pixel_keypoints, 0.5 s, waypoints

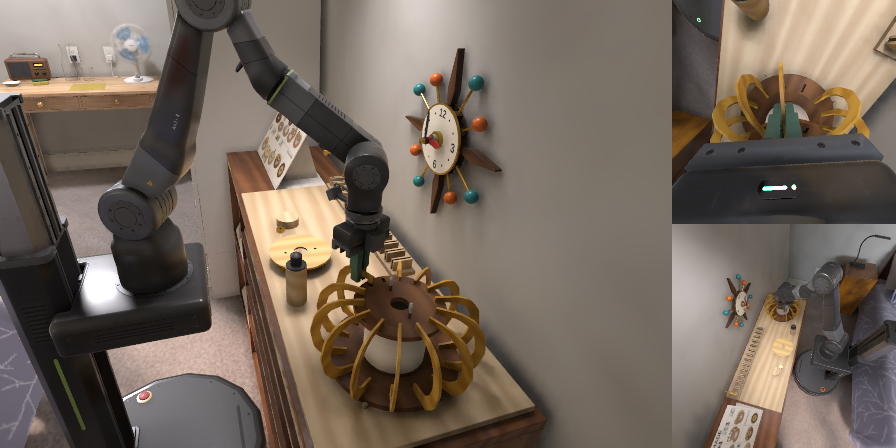R 45 99 835, -4 87 49, 72 -32 61, 5. Base. Camera 655, 4 -87 -49

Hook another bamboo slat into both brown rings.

R525503507518582509525576504 B501499500
